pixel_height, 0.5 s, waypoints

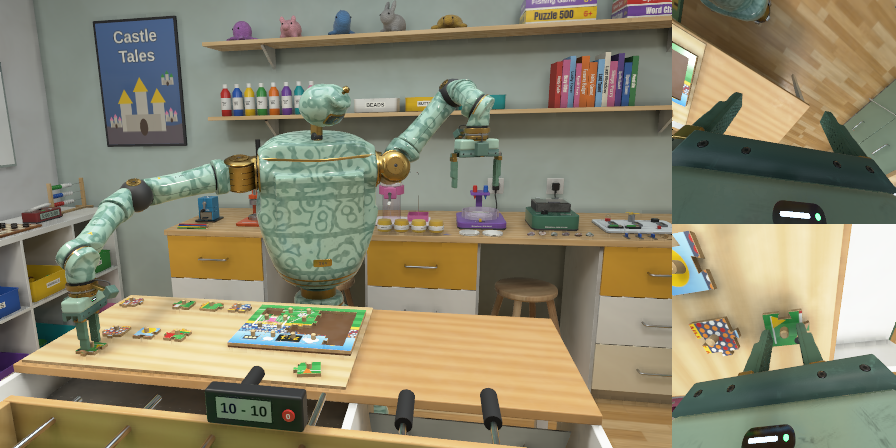R -611 523 1143, 1 100 0, -9 0 -100, 34. L 385 196 1409, 0 100 0, 99 0 15, 110. Base. Camera 555, -1 21 98, 100 2 0

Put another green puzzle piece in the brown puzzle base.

R090341030500500500466 L474182359 B500500500
